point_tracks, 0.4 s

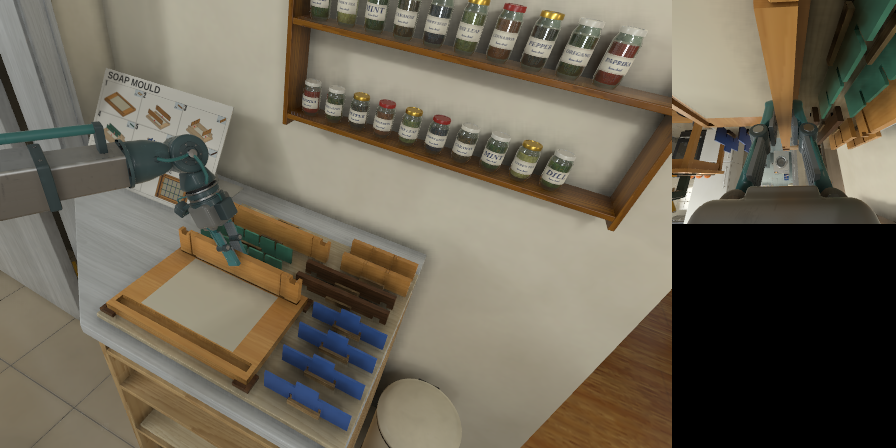R -208 66 796, 32 86 40, 42 -50 76, 13. Camera 639, 13 -79 -60
0: (209.4, 204.2, 0.748)
1: (230.3, 259.4, 0.783)
2: (240.2, 250.3, 0.808)

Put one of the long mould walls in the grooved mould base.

0: (209.8, 208.4, 0.754)
1: (232.6, 261.1, 0.794)
2: (238.4, 255.6, 0.809)
